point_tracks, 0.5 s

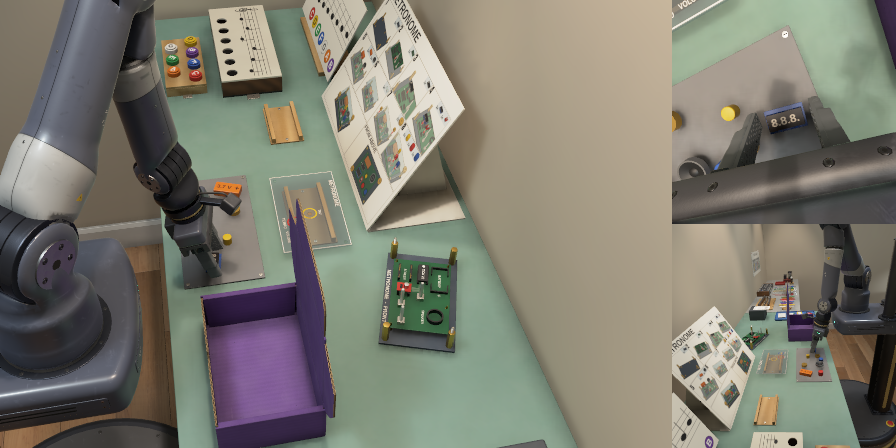R -210 58 1370, 25 66 71, 7 72 -69, 52. Base. Camera 1054, 3 -70 -71
0: (187.5, 209.9, 1.284)
1: (214.8, 240.9, 1.395)
2: (213.1, 272.2, 1.344)
base: (0.000, 0.000, 0.000)

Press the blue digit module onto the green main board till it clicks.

0: (186.0, 203.0, 1.273)
1: (213.7, 234.7, 1.384)
2: (212.0, 266.0, 1.334)
